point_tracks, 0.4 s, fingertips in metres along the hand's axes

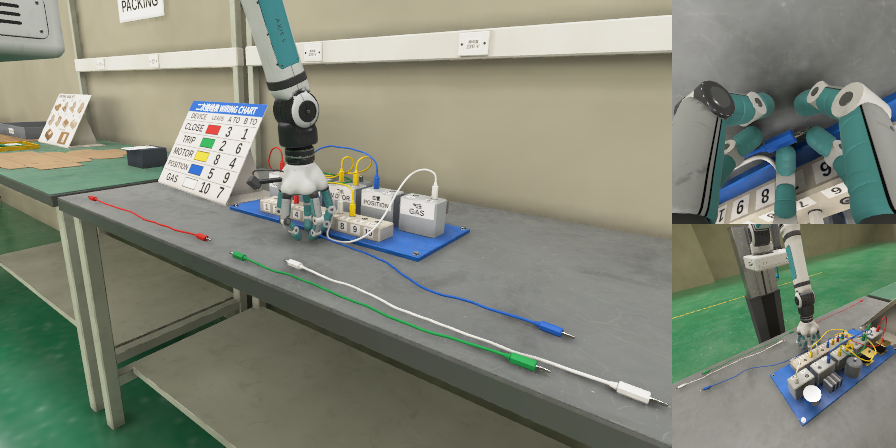R -64 12 937, 5 93 37, 63 -32 71, 39, tips 0 -26 146, 26 -9 146, 16 22 147, -15 24 147, -26 -9 146. Camera 302, 2 -96 -29
0: (300.6, 174.7, 0.892)
1: (295.7, 233.4, 0.916)
2: (314.1, 224.4, 0.958)
3 thumb: (0.000, -0.026, 0.146)
4 index: (0.026, -0.009, 0.146)
5 middle: (0.016, 0.022, 0.147)
6 ring: (-0.015, 0.024, 0.147)
7 little: (-0.026, -0.009, 0.146)

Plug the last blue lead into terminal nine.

0: (290.9, 177.7, 0.871)
1: (282.0, 238.0, 0.887)
2: (301.9, 230.8, 0.931)
3 thumb: (0.000, -0.028, 0.147)
5 middle: (0.016, 0.021, 0.146)
6 ring: (-0.017, 0.022, 0.146)
